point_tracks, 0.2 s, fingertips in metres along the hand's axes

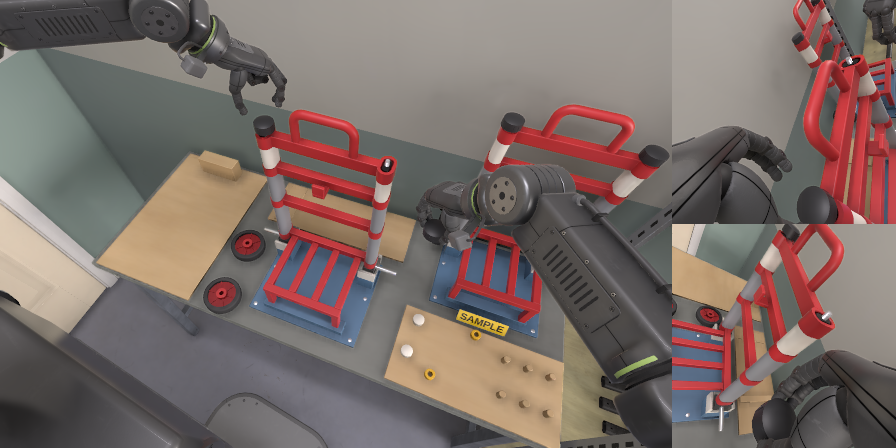R 163 7 593, 3 59 81, -48 -70 52, 29, tips 13 16 104, 20 57 105, 5 58 105, -9 35 47, -18 35 43. L -129 -205 613, -1 56 83, -89 37 -26, 47, tips 12 -10 105, 20 -69 105, 6 -69 105, -8 -34 55, -18 -33 50. Base. Camera 890, 0 -56 -83
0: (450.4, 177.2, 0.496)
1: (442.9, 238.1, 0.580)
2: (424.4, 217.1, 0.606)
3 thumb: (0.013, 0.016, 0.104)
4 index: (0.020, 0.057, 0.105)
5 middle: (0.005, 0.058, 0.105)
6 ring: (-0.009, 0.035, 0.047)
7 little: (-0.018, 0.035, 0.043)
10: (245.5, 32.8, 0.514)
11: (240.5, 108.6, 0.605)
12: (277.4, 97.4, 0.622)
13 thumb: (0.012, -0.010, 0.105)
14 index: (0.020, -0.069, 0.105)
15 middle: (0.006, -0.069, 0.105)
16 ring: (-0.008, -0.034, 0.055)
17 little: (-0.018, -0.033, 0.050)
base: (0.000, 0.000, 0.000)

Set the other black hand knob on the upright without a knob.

0: (433.0, 130.9, 0.470)
1: (425.9, 196.8, 0.560)
2: (409.4, 184.8, 0.575)
3 thumb: (0.014, 0.035, 0.100)
4 index: (0.019, 0.048, 0.103)
5 middle: (0.005, 0.049, 0.102)
6 ring: (-0.009, 0.036, 0.047)
10: (246.9, 36.5, 0.518)
11: (242.2, 111.3, 0.609)
12: (279.0, 100.1, 0.626)
13 thumb: (0.012, -0.009, 0.105)
